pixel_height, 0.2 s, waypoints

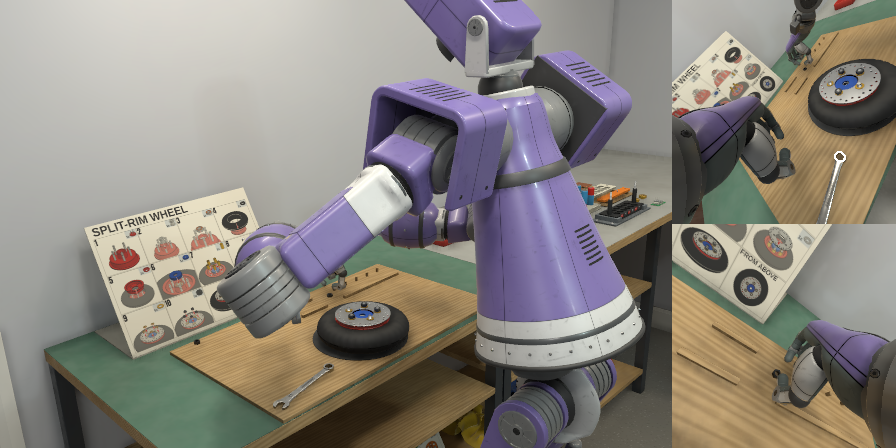R -46 680 1574, 0 100 -1, -70 1 72, 12, tips 17 28 106, 18 66 108, 6 43 74, -10 40 66. L -111 588 1217, 0 100 0, 24 0 -97, 9, tips 17 -30 106, 18 -64 108, 6 -43 74, -10 -40 66. Base. Camera 709, -1 31 95, 100 5 0

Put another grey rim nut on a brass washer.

R329288026500500500500t500500500i501500499m500500500r500500500 L292318122500500500501t500500500i501500500m500500500r500500500 B500500500
